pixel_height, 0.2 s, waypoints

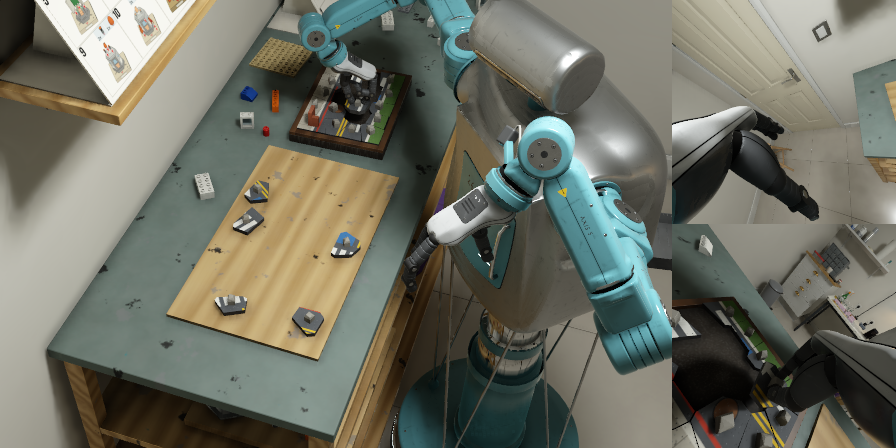R 80 1421 1784, 0 100 -1, 100 0 -2, 5, tips 15 32 124, 16 59 125, 7 44 72. L 172 976 868, 0 100 0, 93 0 37, 96, tips 15 12 123, 21 -106 124, 4 -106 125. Base. Camera 1509, 1 72 70, 100 -2 0

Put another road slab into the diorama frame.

R358101079501500503498t500502500i500499500m500500500 L448265532
